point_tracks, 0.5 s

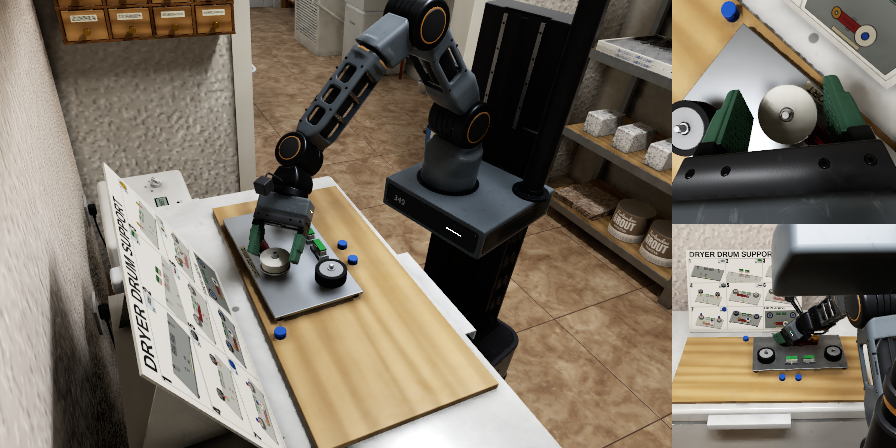R -111 51 927, -23 96 -19, -96 -20 18, 67. Camera 657, 6 -81 -58
0: (289.6, 188.5, 0.950)
1: (296.2, 256.0, 0.919)
2: (250.9, 246.2, 0.935)

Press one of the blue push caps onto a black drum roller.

0: (288.6, 207.8, 0.860)
1: (293.1, 280.6, 0.828)
2: (260.4, 276.1, 0.831)
